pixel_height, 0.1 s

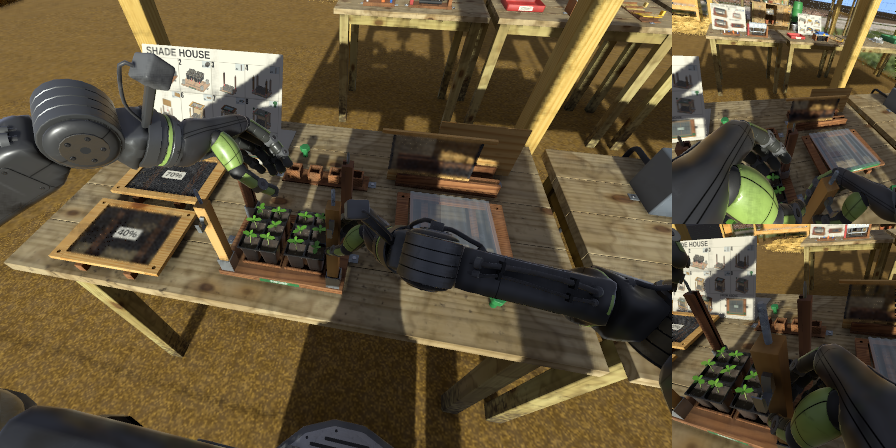R -4 447 333, -64 76 12, 20 1 98, 17, tips 14 30 124, 22 62 125, 4 63 125, -13 57 122, -28 58 109. L -86 296 343, 68 72 -11, -17 1 -98, 42, tips 15 -18 124, 21 -75 126, 3 -76 125, -13 -76 122, -28 -78 110. Base. Head 11 50. Camera 606, 0 76 64, 100 0 0

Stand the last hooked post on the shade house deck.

R333242155500500500485t500513496i500491497m500495498r500500500l500500500 L276173310500500500499t500500500m500500500r500500500l500500500 B500500500
